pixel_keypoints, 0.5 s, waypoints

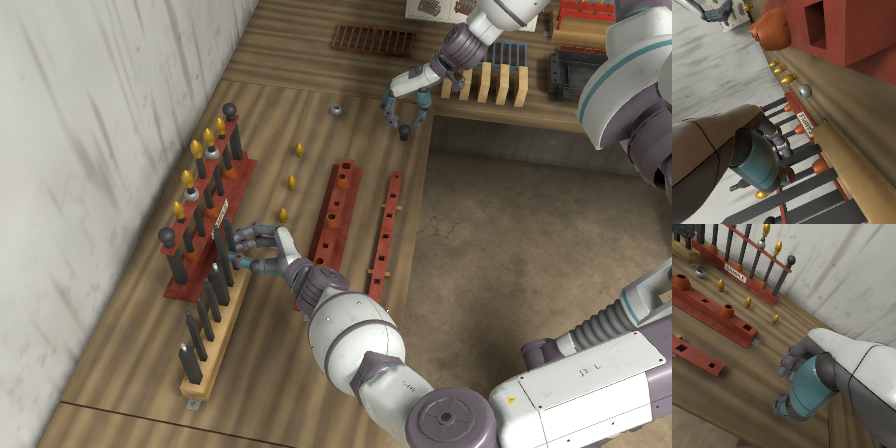R 179 -268 1612, 1 64 77, -98 -14 13, 34, tips 21 31 153, 33 85 155, 9 85 155. L -212 53 1329, -96 -2 27, -19 76 -62, 14, tips 22 -39 153, 33 -73 155, 9 -74 155. Camera 1172, 0 -63 -77

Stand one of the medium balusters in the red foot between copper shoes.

R572288500579346500557342500t500500500i501500500m500501500 L453538500399541504401529497t500489498i499509498m500508498
